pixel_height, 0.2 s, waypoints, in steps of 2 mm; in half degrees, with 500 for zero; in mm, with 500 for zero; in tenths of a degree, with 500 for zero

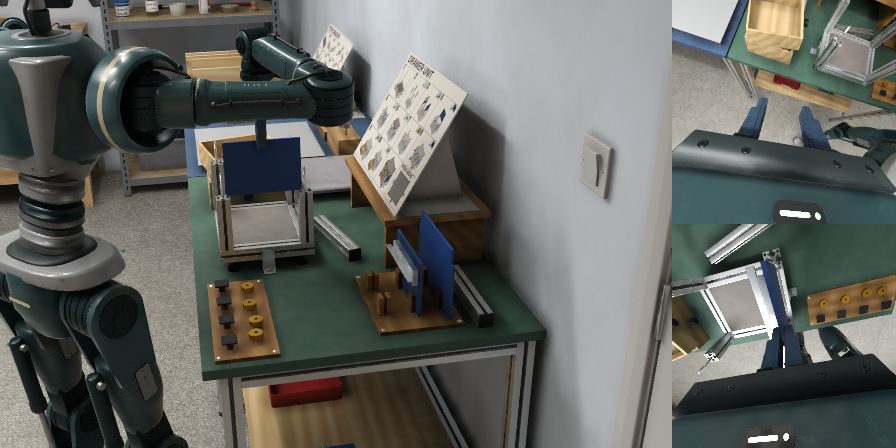R -165 528 1620, 1 100 0, 19 0 -98, 4. L -614 491 1893, 62 76 18, 27 0 -96, 46. Base. Camera 1641, -1 41 91, 100 2 0

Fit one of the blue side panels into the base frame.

R261143554500501500496 L083094575 B500500500
